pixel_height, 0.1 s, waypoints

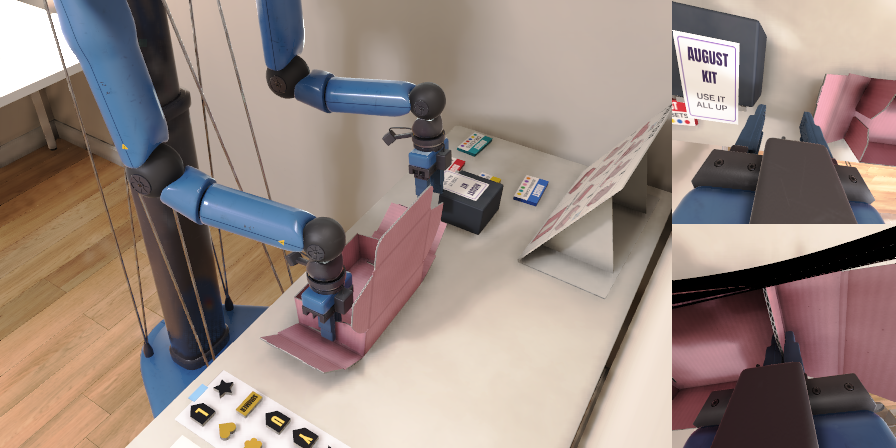R -10 912 787, 5 100 -3, -57 0 -82, 6. L 209 834 1112, 12 99 -8, -57 0 -82, 50. Base. Camera 937, 0 64 77, 100 0 0

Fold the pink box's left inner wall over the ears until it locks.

R329333016500500500494 L427200083501500501500 B500499500
